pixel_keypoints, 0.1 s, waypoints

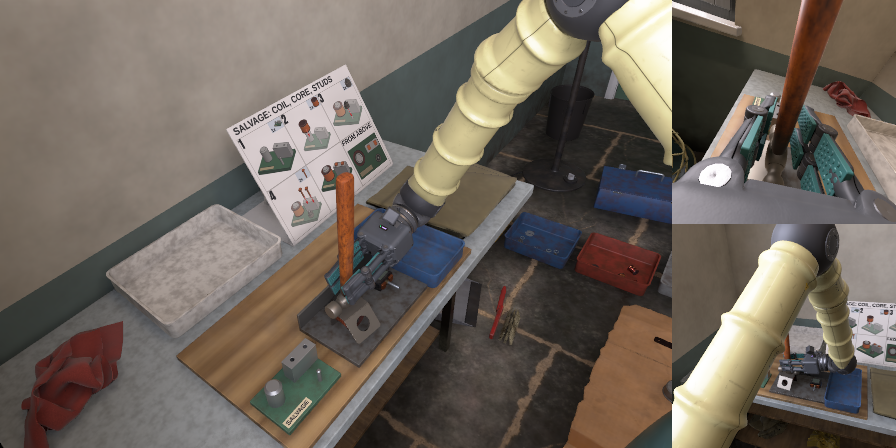R 15 103 814, -65 67 -36, -72 -39 57, 29. Camera 718, -8 -78 -62

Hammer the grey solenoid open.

R549517500512592510503583490
